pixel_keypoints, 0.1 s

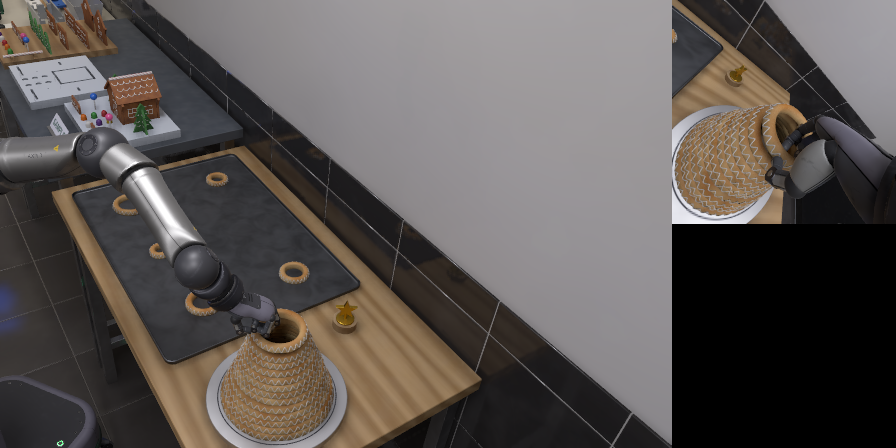R -143 199 1109, -9 80 60, 98 -3 18, 5, tips 16 26 91, 15 49 92, 5 38 53, -9 36 47. Base. Camera 1022, 9 -80 -60

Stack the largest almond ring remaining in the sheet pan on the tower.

R421589501416663501426662501t501509496i502492496m500500500r500500500 B500500500
